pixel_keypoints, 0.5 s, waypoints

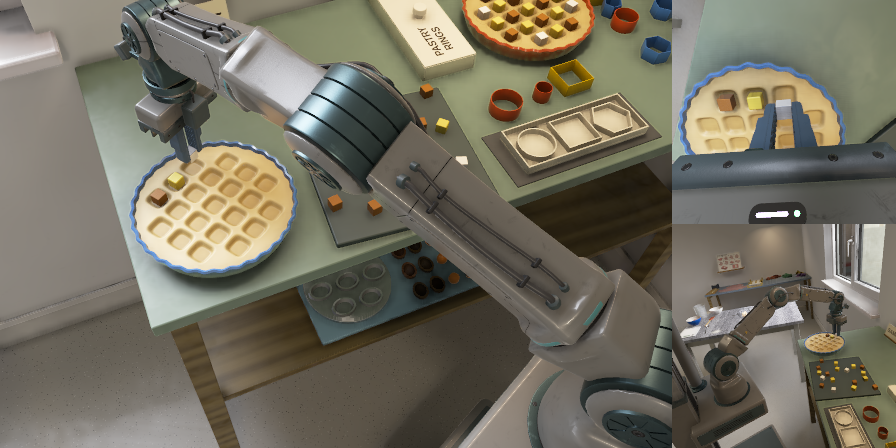R -220 -113 1013, -1 59 81, 55 -67 49, 16. Camera 829, 1 -58 -81

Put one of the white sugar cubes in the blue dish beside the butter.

R341308513348404513362385510
